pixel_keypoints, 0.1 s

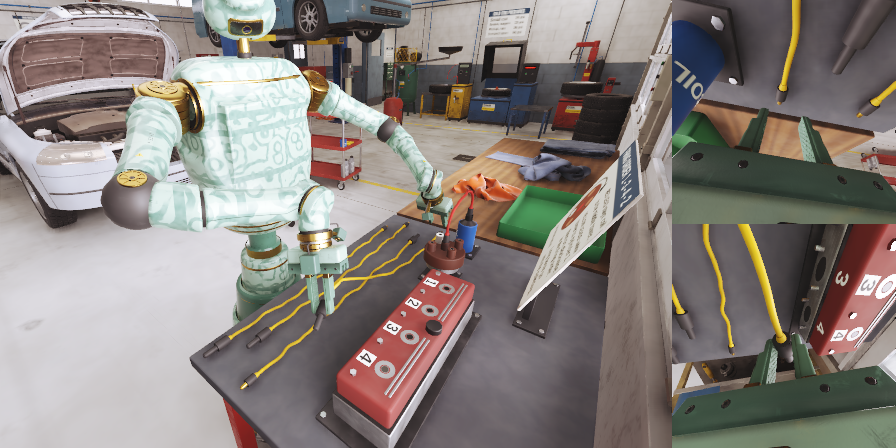R -27 165 630, 10 99 9, 93 -6 -37, 20. L 368 -10 1140, 36 60 71, -74 -28 61, 42. Base. Camera 588, -2 -89 -46

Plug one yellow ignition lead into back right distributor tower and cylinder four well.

R479533500482621494490622506 L595462501594492497606498505 B500500500
